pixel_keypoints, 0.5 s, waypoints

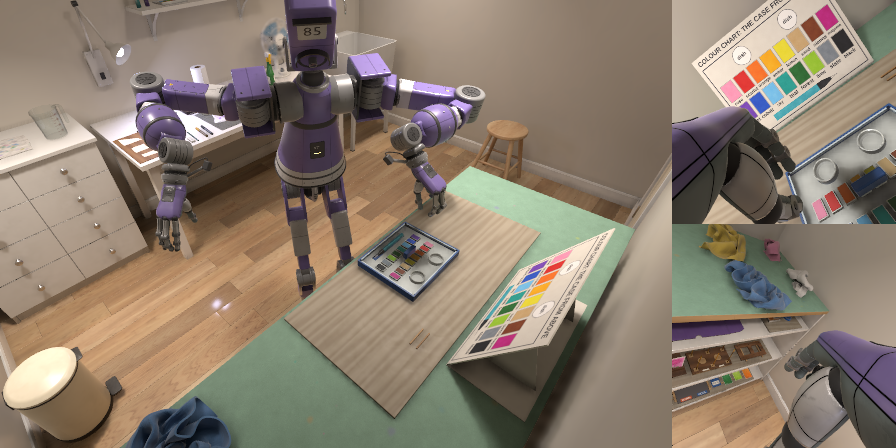R -422 24 1013, 3 76 65, -15 65 -75, 96, tips 15 -12 123, 21 106 124, 4 106 125, -13 107 122. L 272 -46 1091, 5 77 64, -71 -42 57, 25, tips 15 -27 124, 24 -67 126, 6 -67 125, -10 -40 66. Base. Camera 854, -3 -76 -65

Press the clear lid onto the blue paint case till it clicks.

R335460500358492500339533500t500500500i500500500r500500500 L595418499585465500597474500t500500500i500500500m500500500r500500500
